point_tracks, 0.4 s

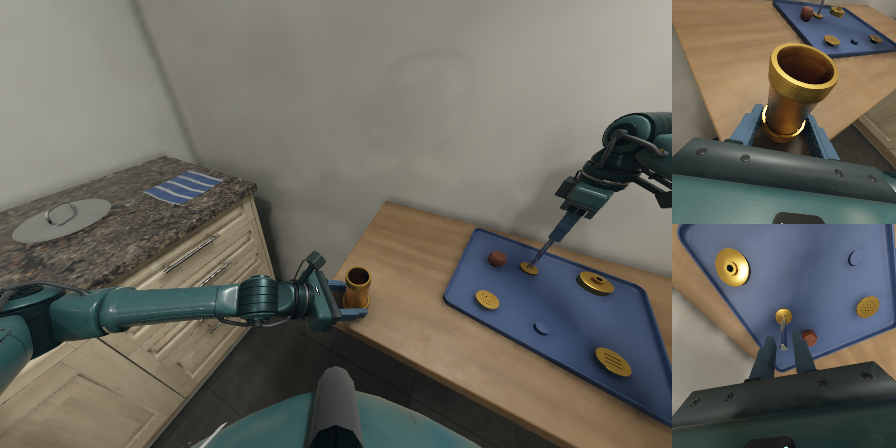R 488 18 489, 0 78 62, -80 38 -47, 23. L 40 165 488, 81 20 56, 36 59 -72, 57. Base. Camera 454, 0 -78 -63
0: (598.9, 181.9, 0.414)
1: (562.1, 227.4, 0.499)
2: (555.5, 235.2, 0.479)
10: (304.7, 298.1, 0.421)
11: (361.0, 314.2, 0.460)
12: (346.2, 284.7, 0.516)
base: (0.000, 0.000, 0.000)

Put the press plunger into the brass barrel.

0: (592.6, 190.1, 0.425)
1: (557.6, 233.3, 0.509)
2: (550.9, 241.2, 0.489)
10: (304.6, 298.1, 0.421)
11: (360.1, 312.1, 0.463)
12: (347.1, 286.3, 0.512)
